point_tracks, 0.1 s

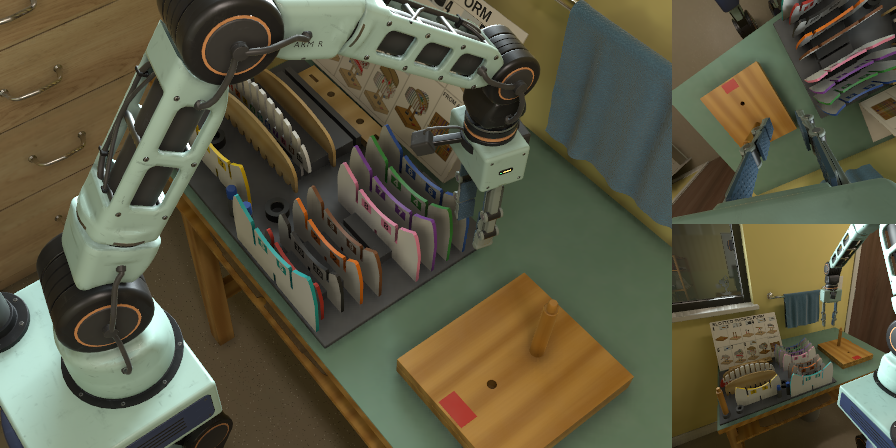R 188 -5 1186, 2 61 79, -37 -73 57, 42. Base. Camera 1195, -1 -61 -80
0: (483.3, 160.5, 1.091)
1: (484.0, 236.4, 1.168)
2: (463.0, 202.9, 1.204)
base: (0.000, 0.000, 0.000)

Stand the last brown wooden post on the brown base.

0: (448.3, 140.9, 1.110)
1: (450.7, 216.7, 1.188)
2: (431.0, 184.3, 1.223)
